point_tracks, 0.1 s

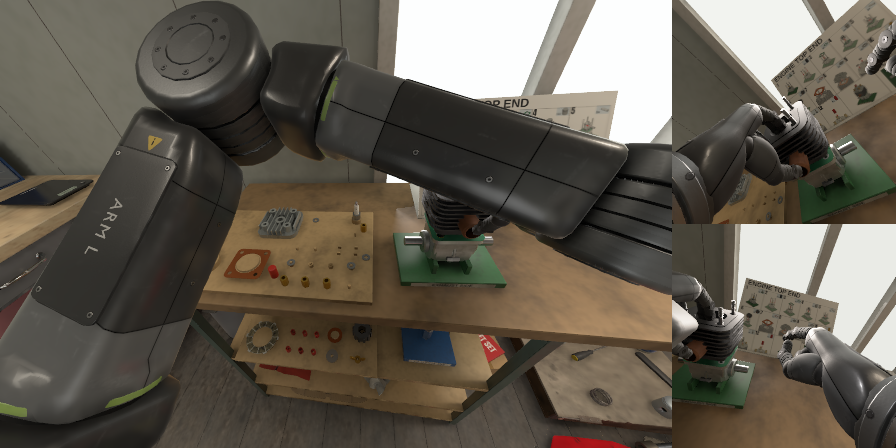R 374 6 305, -25 35 90, 27 -87 41, 0, tips 33 78 94, 29 110 121, 5 40 64, -10 38 59, -22 37 55. L 219 -30 354, 9 37 93, -5 93 -36, 51, tips 16 -8 124, 22 -74 125, 8 -73 126, -10 -43 56, -22 -42 50. Base. Head 25 30. Camera 409, -8 -77 -64
0: (794.2, 182.3, 0.197)
1: (611.0, 234.2, 0.301)
2: (607.5, 221.3, 0.309)
3: (0.033, 0.078, 0.094)
4: (0.029, 0.110, 0.121)
5: (0.005, 0.040, 0.064)
6: (-0.010, 0.038, 0.059)
7: (-0.022, 0.037, 0.055)
10: (526.3, 154.6, 0.243)
11: (477.3, 224.6, 0.342)
12: (469.3, 184.3, 0.367)
13: (0.016, -0.008, 0.124)
14: (0.022, -0.074, 0.125)
15: (0.008, -0.073, 0.126)
16: (-0.010, -0.043, 0.056)
17: (-0.022, -0.042, 0.050)
base: (0.000, 0.000, 0.000)
head: (0.435, 0.525)

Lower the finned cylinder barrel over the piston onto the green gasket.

0: (795.1, 182.2, 0.197)
1: (611.4, 234.2, 0.301)
2: (607.8, 221.3, 0.309)
3: (0.032, 0.078, 0.094)
6: (-0.010, 0.037, 0.059)
10: (530.3, 152.7, 0.238)
11: (477.7, 217.8, 0.341)
12: (471.6, 185.5, 0.360)
13: (0.019, -0.053, 0.112)
14: (0.022, -0.057, 0.121)
15: (0.006, -0.054, 0.118)
16: (-0.011, -0.042, 0.056)
